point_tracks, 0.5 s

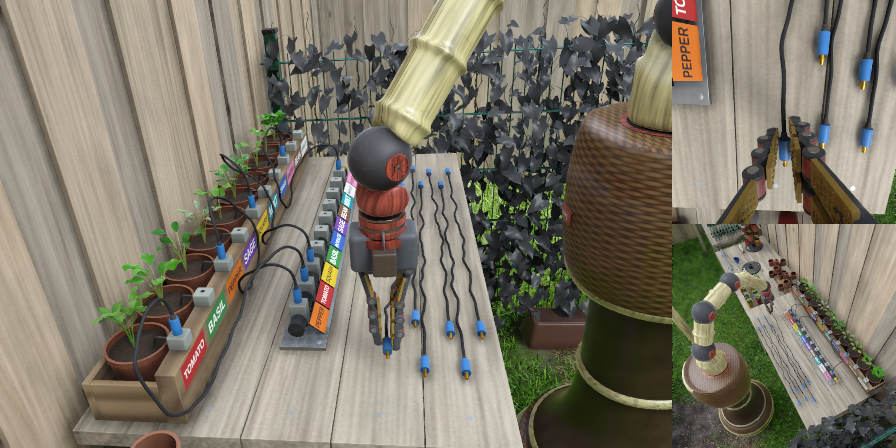R 76 163 812, 7 89 46, 100 -5 -7, 12. Base. Camera 579, -7 -89 -45
0: (382.8, 262.9, 0.757)
1: (374.8, 331.0, 0.813)
2: (396.0, 330.2, 0.811)
base: (0.000, 0.000, 0.000)

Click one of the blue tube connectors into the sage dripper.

0: (346.3, 195.5, 0.733)
1: (335.7, 247.4, 0.826)
2: (348.3, 245.1, 0.829)
